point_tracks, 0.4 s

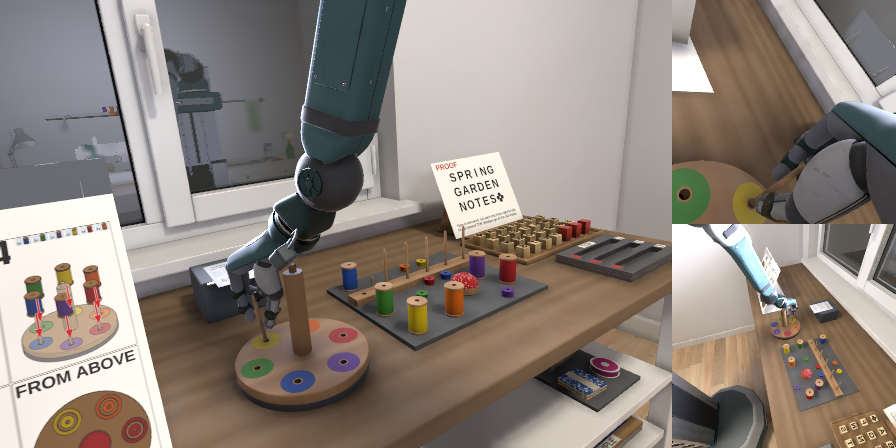R -108 128 553, 3 93 36, -87 -15 46, 7, tips 15 30 125, 16 63 126, 6 43 76. Base. Camera 323, -9 -96 -26
0: (248.8, 236.0, 0.510)
1: (265.9, 317.1, 0.547)
2: (250.7, 312.1, 0.560)
3: (0.015, 0.030, 0.125)
4: (0.016, 0.063, 0.126)
5: (0.006, 0.043, 0.076)
base: (0.000, 0.000, 0.000)

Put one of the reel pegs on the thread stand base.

0: (249.9, 243.6, 0.513)
1: (266.8, 324.2, 0.549)
2: (251.7, 319.0, 0.562)
3: (0.015, 0.031, 0.125)
5: (0.006, 0.044, 0.076)
